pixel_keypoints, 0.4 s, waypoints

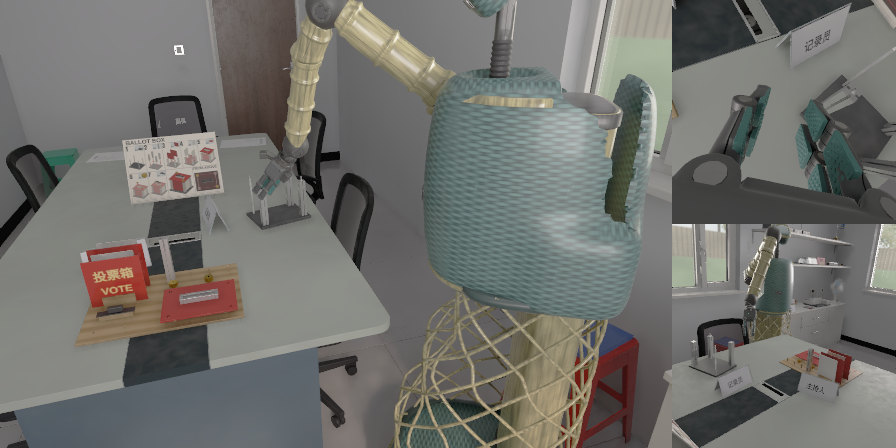R -260 -123 1689, -55 60 58, 44 -38 81, 41. Base. Camera 780, -3 -91 -41

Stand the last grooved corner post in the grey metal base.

R414425445394471433401462438 B500500500
